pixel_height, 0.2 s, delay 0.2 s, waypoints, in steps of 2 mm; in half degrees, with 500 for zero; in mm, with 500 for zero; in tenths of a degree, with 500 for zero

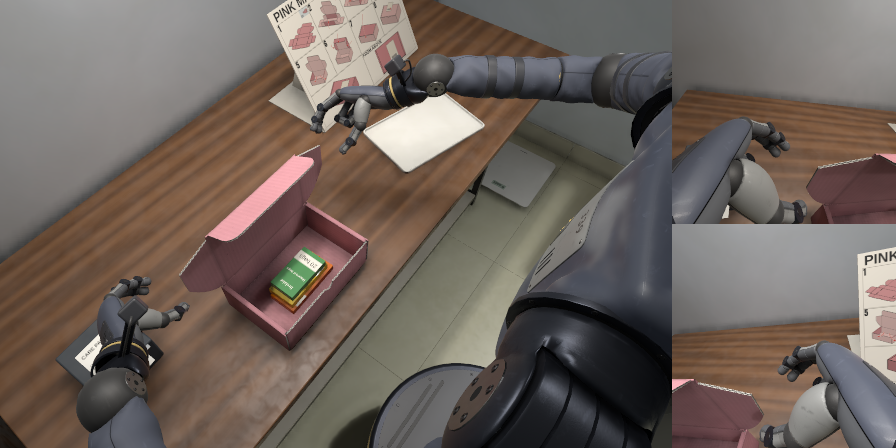R -21 679 667, -55 67 -50, -67 0 74, 62, tips 15 8 125, 24 85 125, 6 85 126, -10 40 66, -21 40 59. L -281 678 326, 35 67 66, 88 0 -47, 61, tips 15 -9 124, 24 -85 125, 6 -85 125, -10 -40 66, -22 -39 60. Base. Camera 1648, -1 83 56, 100 2 0

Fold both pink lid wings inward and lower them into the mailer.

R325141484500500500487t500506500i500492500m500492500r500500500l499500499 L169288485500500500486t500493500i500508500m500508500r500500500l500500500 B500500500
